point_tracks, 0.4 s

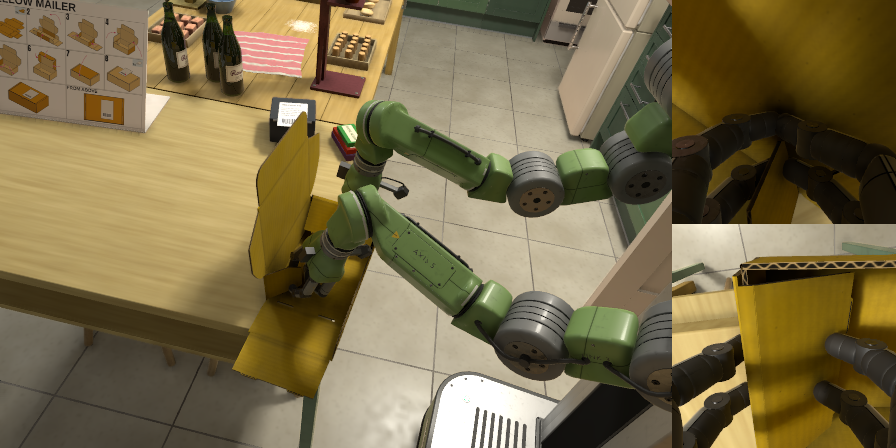R 30 -12 1019, -21 65 73, -31 66 -68, 46, tips 19 -27 147, 18 35 146, -18 28 146, -18 -27 147. L -67 116 932, -44 53 73, 26 85 -46, 0, tips 18 0 142, 18 -9 144, -18 -8 146, -18 6 146. Base. Camera 1538, 9 -71 -70
0: (363.0, 177.0, 0.932)
1: (353.2, 207.5, 1.042)
2: (344.2, 227.7, 0.997)
3: (0.019, -0.027, 0.147)
4: (0.018, 0.035, 0.146)
5: (-0.018, 0.028, 0.146)
6: (-0.018, -0.027, 0.147)
10: (326.4, 252.9, 0.844)
11: (301.7, 287.1, 0.927)
12: (299.3, 277.8, 0.936)
13: (0.018, 0.000, 0.142)
14: (0.018, -0.009, 0.144)
15: (-0.018, -0.008, 0.146)
16: (-0.018, 0.006, 0.146)
base: (0.000, 0.000, 0.000)

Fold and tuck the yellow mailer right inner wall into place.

0: (367.7, 183.2, 0.940)
1: (351.9, 213.1, 1.045)
2: (345.5, 228.1, 1.012)
3: (0.019, -0.021, 0.145)
4: (0.018, 0.024, 0.144)
5: (-0.018, 0.019, 0.144)
6: (-0.018, -0.018, 0.145)
10: (326.8, 262.1, 0.863)
11: (302.8, 296.2, 0.945)
12: (300.5, 287.1, 0.954)
13: (0.018, -0.011, 0.136)
14: (0.018, 0.019, 0.130)
15: (-0.018, 0.018, 0.130)
16: (-0.018, -0.021, 0.129)
